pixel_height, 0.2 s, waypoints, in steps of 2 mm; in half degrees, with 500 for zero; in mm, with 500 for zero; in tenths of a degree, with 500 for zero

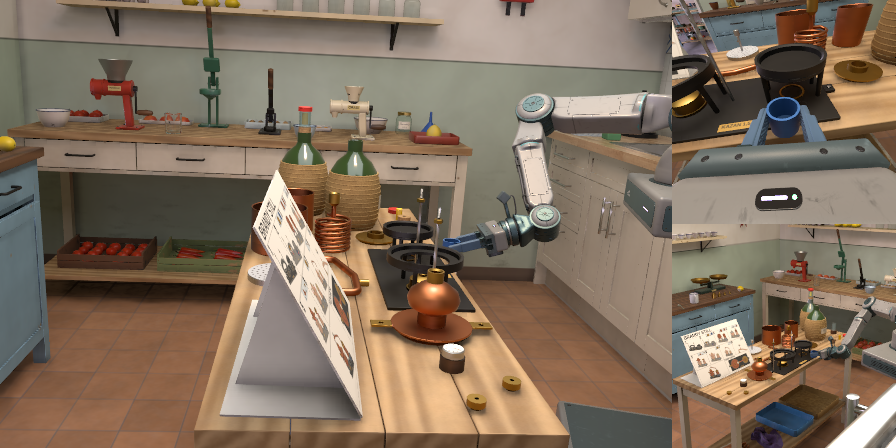R 302 423 1474, -95 31 3, 3 1 100, 41. Base. Camera 1231, 1 25 97, 100 -5 0

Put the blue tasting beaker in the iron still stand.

R448247400500502500495 B500500500
